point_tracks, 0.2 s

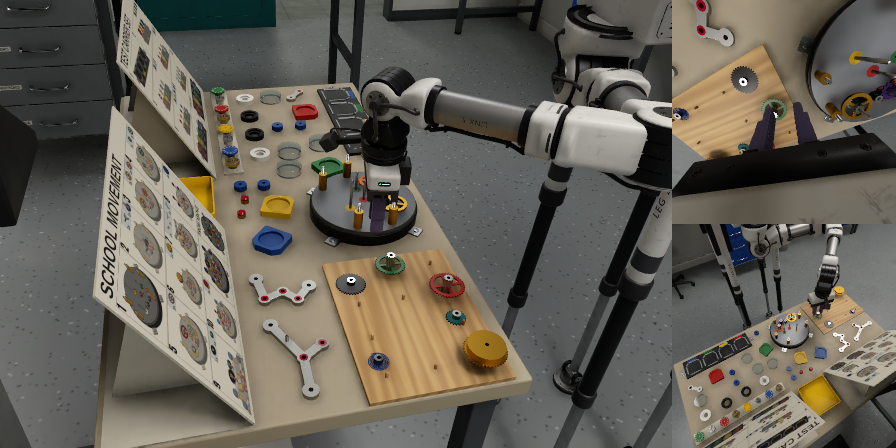R 66 -9 1011, -4 79 61, -1 -61 79, 26. Base. Camera 702, 4 -79 -61
0: (381.6, 155.4, 0.937)
1: (376.0, 226.1, 0.993)
2: (374.3, 209.1, 1.029)
base: (0.000, 0.000, 0.000)

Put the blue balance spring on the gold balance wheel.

0: (382.3, 183.9, 0.898)
1: (374.9, 255.6, 0.954)
2: (376.1, 237.0, 0.990)
